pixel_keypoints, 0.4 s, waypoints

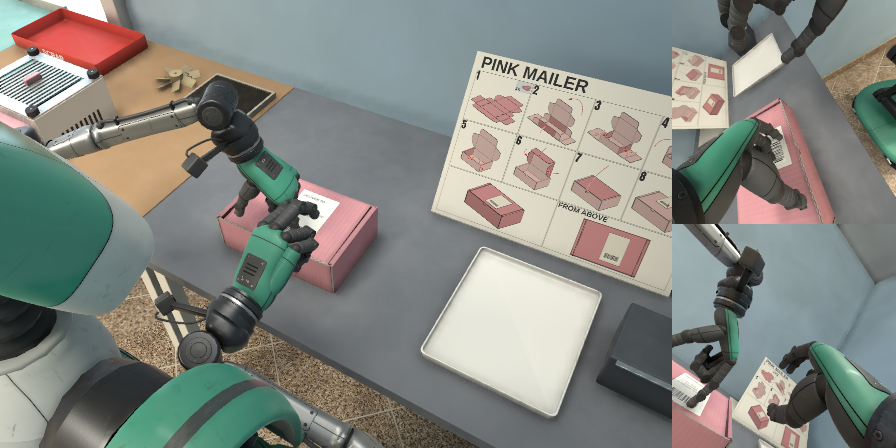R -46 17 812, 58 -21 78, 14 -92 -36, 55, tips 15 12 124, 23 82 125, 6 82 125, -10 40 66, -21 39 60. L -114 -3 963, -17 62 77, -92 -38 11, 62, tips 15 6 124, 15 -98 125, 7 -43 74, -10 -40 66, -21 -39 60. Base. Camera 783, -5 -69 -72

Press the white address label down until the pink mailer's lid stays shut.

R409549503465554504472478502t500500500i500500500m500500500r500500500l500500500 L440435517409490514455521515t499500501i500498500m500500500r500500500l500500499 B500499500
